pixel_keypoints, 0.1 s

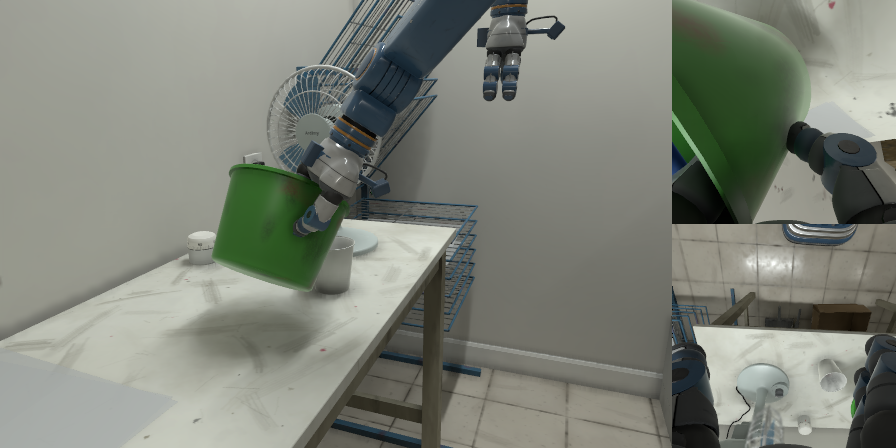R 296 -239 909, 3 96 27, -40 25 -88, 115, tips 0 -72 116, 15 70 117, -15 70 117. L -46 -6 713, -52 83 19, 34 41 -85, 0, tips 0 11 115, 16 -7 118, -14 -9 119. Camera 367, -3 -96 -27

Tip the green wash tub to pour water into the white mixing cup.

R670186499670294499662297499 L513374511468487503463480504t500485489i500510494m498516490
